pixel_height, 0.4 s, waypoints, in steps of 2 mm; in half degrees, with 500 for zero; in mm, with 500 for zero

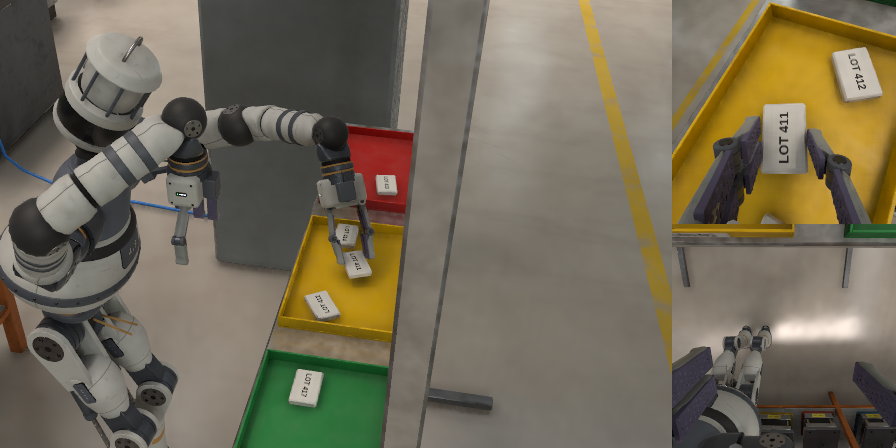R -212 810 1058, 0 100 0, -16 0 -99, 120. L 67 922 1179, 22 82 -53, -96 8 -28, 44. Camera 1972, 2 59 81, 100 -4 0

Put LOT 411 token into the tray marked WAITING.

R194239581 L352237538500500500490
